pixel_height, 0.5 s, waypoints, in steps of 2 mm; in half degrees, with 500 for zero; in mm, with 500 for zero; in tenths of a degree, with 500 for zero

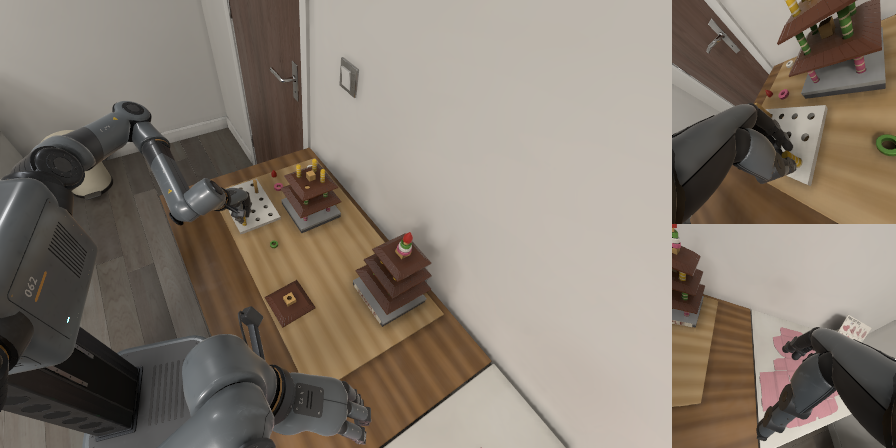R 6 570 104, 0 100 -1, 100 0 -6, 96, tips 17 -13 122, 29 106 123, 6 107 125, -18 107 121. L -253 803 682, 0 100 2, -25 2 -97, 8, tips 17 -33 124, 25 -61 125, 6 -56 125, -13 -40 66. Base. Camera 1664, 4 77 64, 100 -5 0

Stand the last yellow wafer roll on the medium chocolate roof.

R320407547500499500500 L252198466500500499492t501492498i500504499m500500499r500500495 B500500500
